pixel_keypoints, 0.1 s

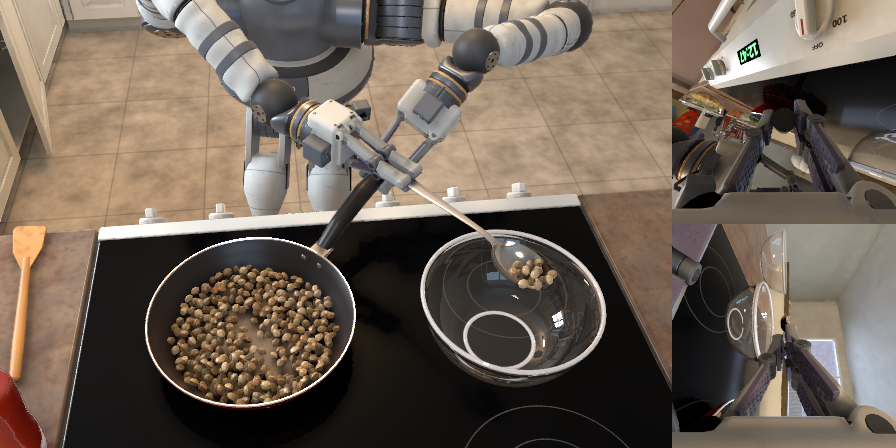R 88 -62 931, 77 49 -40, 3 -66 -75, 2. L 64 -73 1051, -62 78 4, 78 62 -13, 25. Camera 781, 0 -70 -71

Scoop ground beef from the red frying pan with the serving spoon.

R497368497564438500567425503 L591331500547432502536419499
